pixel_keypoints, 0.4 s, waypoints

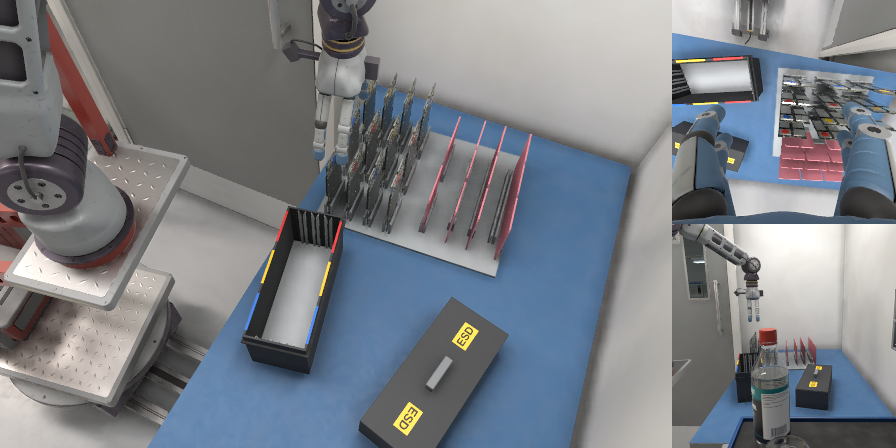R 10 -168 862, 0 55 84, 26 -81 53, 126, tips 18 -74 147, 18 74 147, -18 74 147, -18 -74 147. Base. Camera 916, 0 -54 -84

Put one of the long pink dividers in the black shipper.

R506258500494395500516301500 B557489568
